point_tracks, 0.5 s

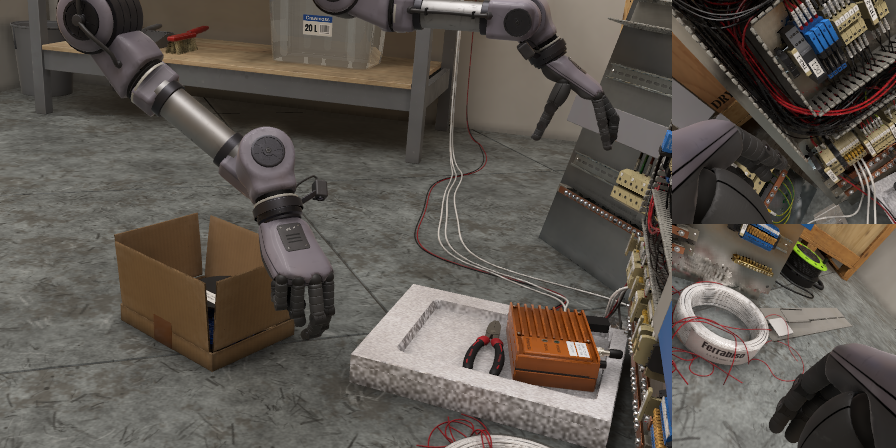R -39 130 1049, -6 94 34, 51 32 -80, 19, tips 15 30 124, 22 63 125, 5 65 124, -11 40 65, -27 37 59. L 405 -147 1374, -5 94 34, -96 -15 25, 96, tips 15 12 123, 26 -105 124, 5 -106 125, -16 -106 122, -40 -102 103. Base. Camera 662, 5 -94 -34
0: (309.5, 236.5, 1.009)
1: (298.4, 316.1, 1.065)
2: (312.6, 328.5, 1.033)
3: (0.015, 0.030, 0.124)
4: (0.022, 0.063, 0.125)
5: (0.005, 0.065, 0.124)
6: (-0.011, 0.040, 0.065)
7: (-0.027, 0.037, 0.059)
10: (582.4, 66.5, 1.333)
11: (536.8, 133.0, 1.388)
12: (606.6, 141.0, 1.359)
13: (0.015, 0.012, 0.123)
14: (0.026, -0.105, 0.124)
15: (0.005, -0.106, 0.125)
16: (-0.016, -0.106, 0.122)
17: (-0.040, -0.102, 0.103)
base: (0.000, 0.000, 0.000)

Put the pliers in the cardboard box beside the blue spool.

0: (309.4, 236.3, 1.008)
1: (297.8, 315.5, 1.066)
2: (313.0, 328.8, 1.032)
3: (0.015, 0.028, 0.125)
4: (0.022, 0.065, 0.126)
5: (0.005, 0.066, 0.125)
6: (-0.011, 0.040, 0.067)
7: (-0.027, 0.037, 0.060)
10: (582.1, 66.6, 1.333)
11: (536.4, 133.1, 1.388)
12: (606.3, 141.2, 1.359)
base: (0.001, -0.003, 0.036)
